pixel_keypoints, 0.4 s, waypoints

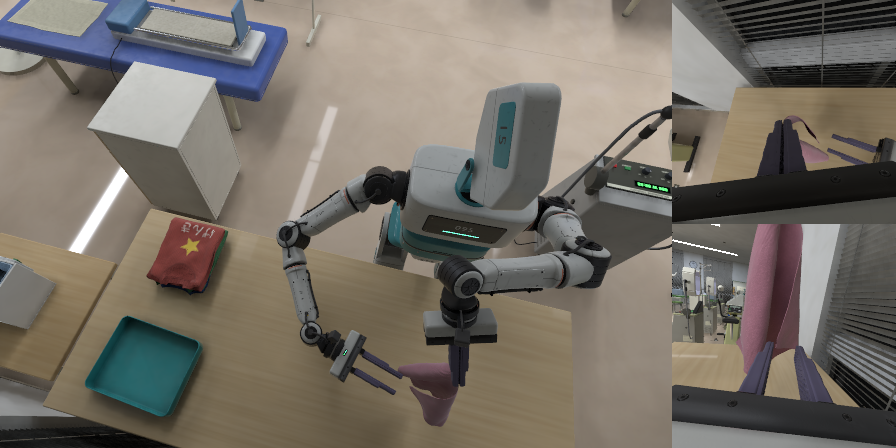R 157 426 1030, 87 45 -20, -49 77 -41, 34. L 254 320 799, 13 88 46, -99 8 13, 2. Base. Camera 2100, 2 -46 -89

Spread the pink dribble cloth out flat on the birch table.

R523705497 L621664500617728499623728500
